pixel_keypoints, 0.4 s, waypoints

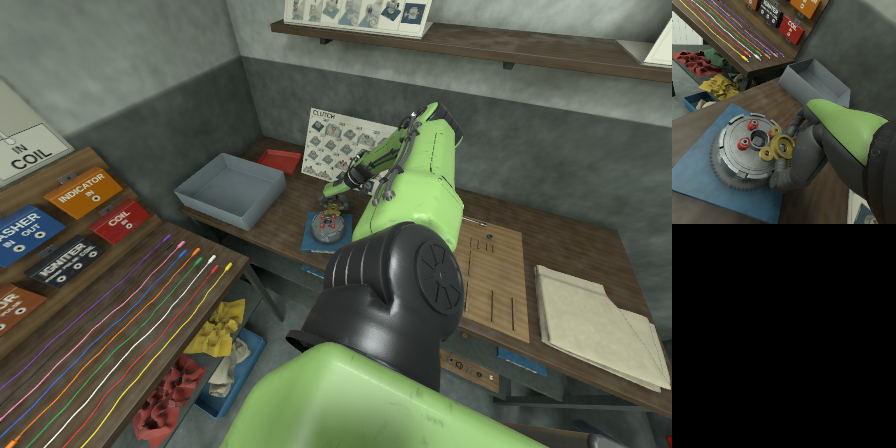R -11 -57 852, -2 65 76, -99 -13 8, 24, tips 16 20 107, 17 73 108, 6 45 63, -11 43 56. Base. Head -66 52. Camera 746, 0 -61 -79

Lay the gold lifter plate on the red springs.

R491453484495489490488488487t500504499i501496498m500499501r500500500 B500500500
